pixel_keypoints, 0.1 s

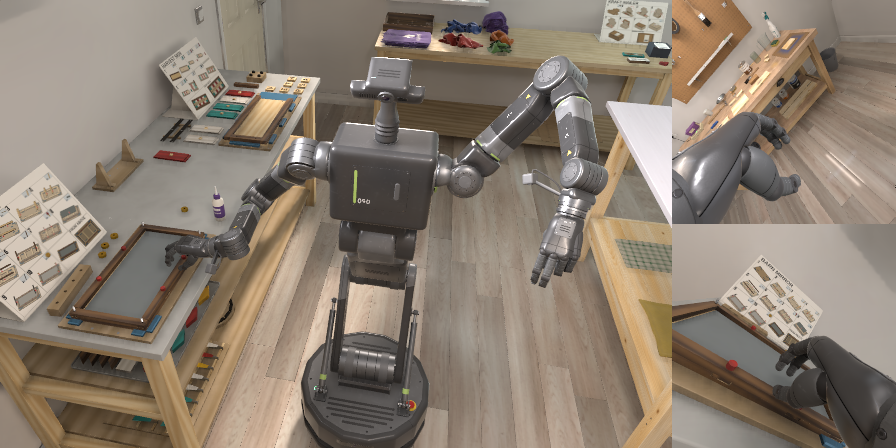R -481 126 1518, -53 59 61, -82 -54 -18, 20, tips 14 36 126, 26 70 125, 4 73 125, -9 38 58, -21 41 52. L 456 106 1102, -2 79 62, 48 -54 70, 46, tips 15 -16 124, 24 -77 125, 6 -77 125, -10 -40 66, -22 -39 60. Base. Camera 1119, 1 -79 -62

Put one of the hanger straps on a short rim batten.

R351521496348563497334552498t500500500i497501501m500500501r500500500l500500500 L719507500706556502699584498t500500500i500501500m500500500r500500500l500500499 B500500500
